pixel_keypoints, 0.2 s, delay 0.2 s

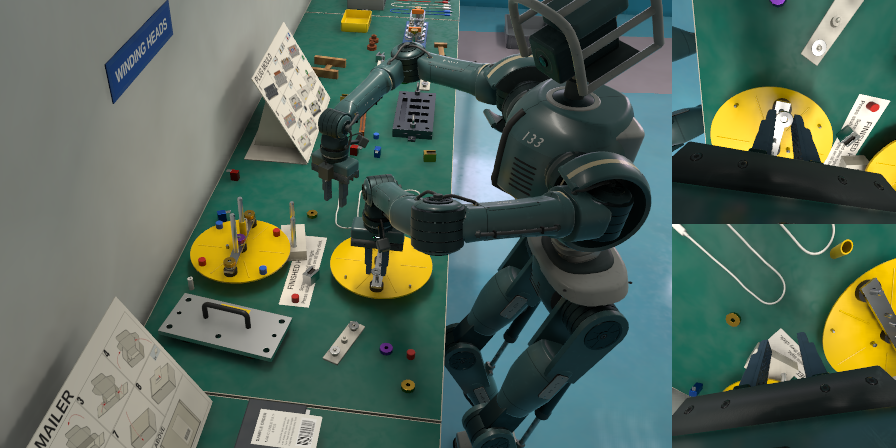R -2 -64 1774, 1 80 60, 78 37 -50, 36. L 89 98 1579, 0 80 60, -99 -10 13, 22. Base. Camera 1135, 0 -80 -60

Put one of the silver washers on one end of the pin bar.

R498398500 L542507510536570509544571510 B500500500
